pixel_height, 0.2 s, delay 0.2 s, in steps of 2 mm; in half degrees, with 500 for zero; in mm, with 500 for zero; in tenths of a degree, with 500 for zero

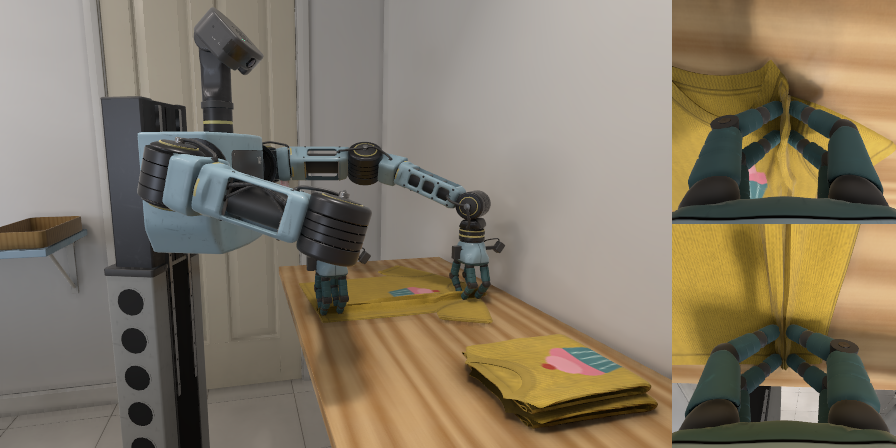R -13 345 899, 0 100 0, 27 0 -96, 5, tips 18 -11 129, 19 10 128, -19 10 128, -19 -10 128. L 327 346 996, 0 100 0, 27 0 -96, 2, tips 19 11 128, 19 -8 127, -19 -9 128, -19 9 128. Base. Camera 1140, 0 17 99, 100 0 0

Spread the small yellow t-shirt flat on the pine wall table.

R330308397500500500499t500503499i500493498m500493498r500508498 L468293397500500500499t500496500i500506499m500507498r500493498 B500500500
